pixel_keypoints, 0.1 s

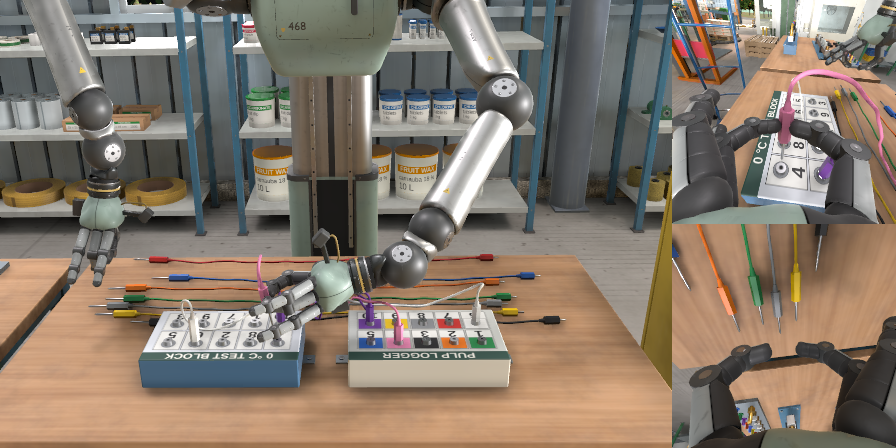R -454 83 1330, -10 95 29, -1 29 -96, 24, tips 0 -22 129, 23 103 129, 0 20 131, -23 103 129. L -116 121 1103, -97 24 2, -7 -37 93, 7, tips 0 15 129, 23 -78 145, 0 -10 131, -23 -78 145. Base. Camera 671, -2 -92 -38

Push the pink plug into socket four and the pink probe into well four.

R269474500271556498265566502t500501500i500499501m500500500r500499501 L500585500429607497429615504t500488493i500500500m500519488r500499500 B500500500
